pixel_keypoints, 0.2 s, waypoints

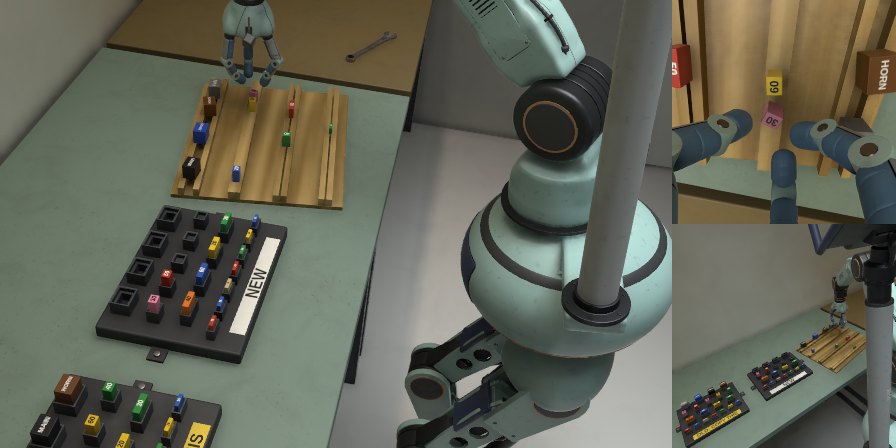R -162 -277 1508, -7 76 65, -90 -32 28, 24, tips 0 -32 146, 12 7 147, -12 7 147. Base. Camera 864, 7 -76 -65

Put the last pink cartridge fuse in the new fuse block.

R412195506423289505401278506t500500500i500500500m500500500 B500500500
